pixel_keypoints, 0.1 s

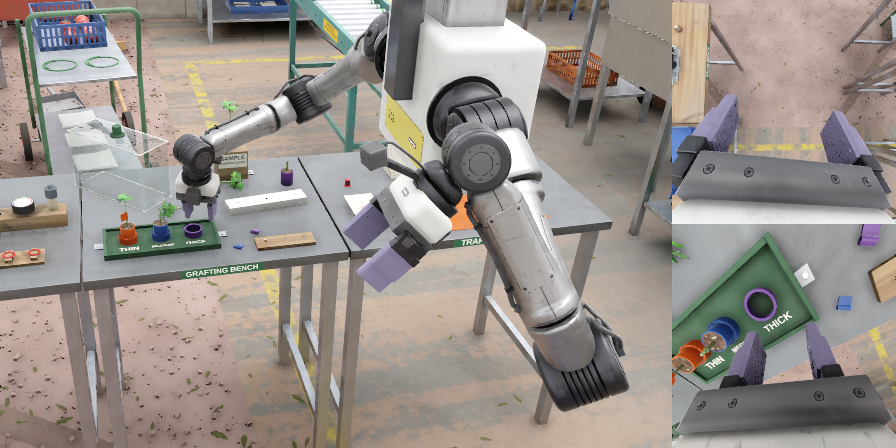R -330 -31 1837, -3 76 65, 99 12 -9, 47. L 37 36 912, -72 66 21, -15 -45 88, 94. Camera 1020, 5 -86 -51

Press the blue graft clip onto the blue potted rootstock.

R367421506360478505383488497 L603444500521511500539578500
